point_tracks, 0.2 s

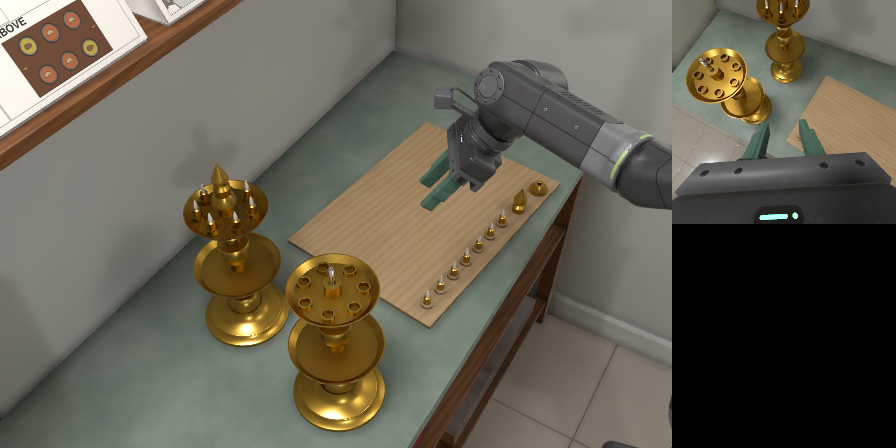R 144 -51 1113, -53 57 63, 6 -71 70, 41. Base. Camera 1912, -4 -70 -72
0: (480.2, 139.3, 1.038)
1: (429.5, 203.5, 1.092)
2: (428.4, 176.2, 1.135)
base: (0.000, 0.000, 0.000)

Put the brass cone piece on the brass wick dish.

0: (498.4, 129.3, 1.073)
1: (447.3, 190.5, 1.130)
2: (447.6, 164.6, 1.173)
